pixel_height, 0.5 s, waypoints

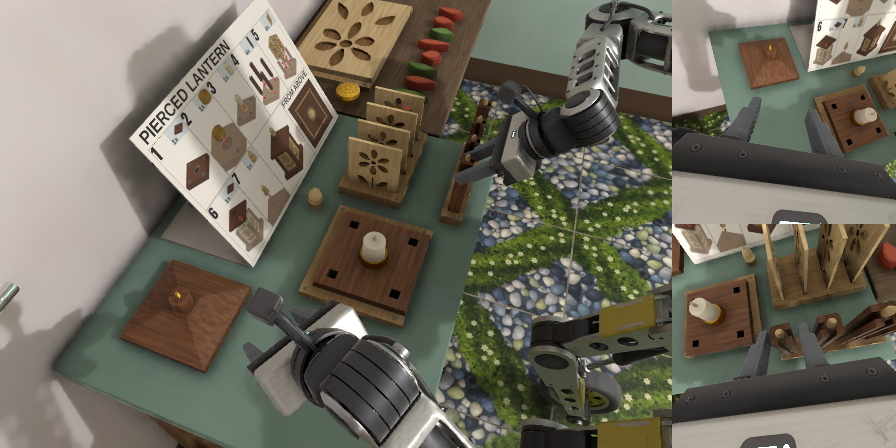R 207 618 575, -64 73 24, 36 0 93, 36. L -80 537 241, -47 70 54, 75 0 66, 58. Base. Camera 746, -2 80 60, 100 2 0

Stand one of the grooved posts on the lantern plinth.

R465164134500500500464 L276333209 B500500500
